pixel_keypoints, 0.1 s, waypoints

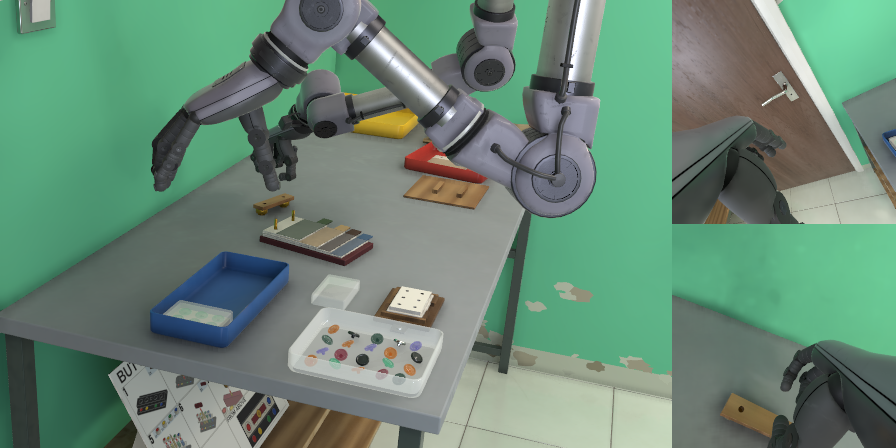R -124 -91 1813, -6 93 35, -71 -29 64, 15, tips 15 25 108, 23 67 109, 5 43 74, -11 40 66, -27 38 59. L -129 -51 990, -6 93 35, 100 6 3, 96, tips 15 12 123, 26 -105 124, 5 -106 125, -16 -106 122, -40 -102 103. Base. Camera 626, 6 -93 -35

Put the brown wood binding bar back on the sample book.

R440366504445455503432447505t500498500i500503500m500500500r500501499l500500500 L385270500 B500500500
